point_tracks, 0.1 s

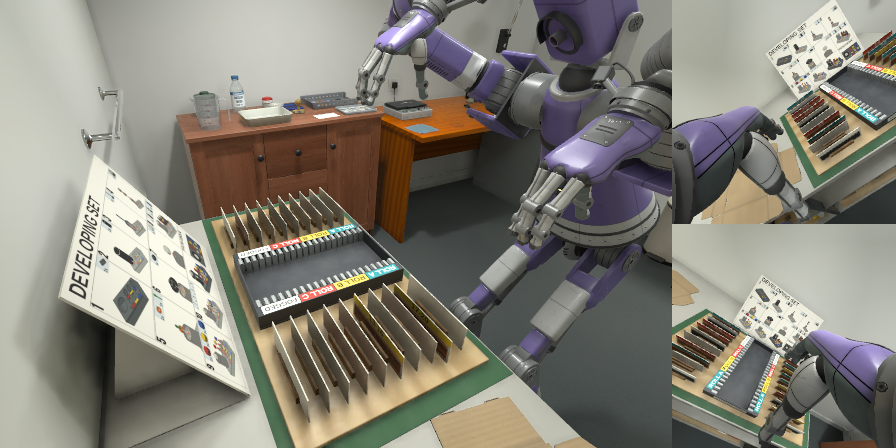R 111 -236 652, 0 85 52, -92 21 -34, 96, tips 15 -12 123, 21 106 124, 4 106 125, -13 107 122. L 281 -4 462, 0 85 53, 92 -21 34, 96, tips 15 12 123, 21 -106 124, 4 -106 125, -13 -107 122. Base. Camera 1348, 0 -85 -52
0: (402.4, 19.2, 0.589)
1: (422.0, 92.0, 0.672)
2: (367.7, 97.3, 0.632)
3: (0.015, -0.012, 0.123)
4: (0.021, 0.106, 0.124)
5: (0.004, 0.106, 0.125)
6: (-0.013, 0.107, 0.122)
10: (585.7, 128.2, 0.399)
11: (581.5, 210.9, 0.482)
12: (518.2, 229.1, 0.442)
13: (0.015, 0.012, 0.123)
14: (0.021, -0.106, 0.124)
15: (0.004, -0.106, 0.125)
16: (-0.013, -0.107, 0.122)
base: (0.000, 0.000, 0.000)

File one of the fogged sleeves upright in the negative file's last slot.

0: (400.7, 19.8, 0.590)
1: (420.7, 92.3, 0.673)
2: (366.4, 97.7, 0.633)
10: (582.9, 128.1, 0.400)
11: (579.5, 210.6, 0.483)
12: (516.1, 229.0, 0.443)
base: (0.023, -0.029, 0.019)
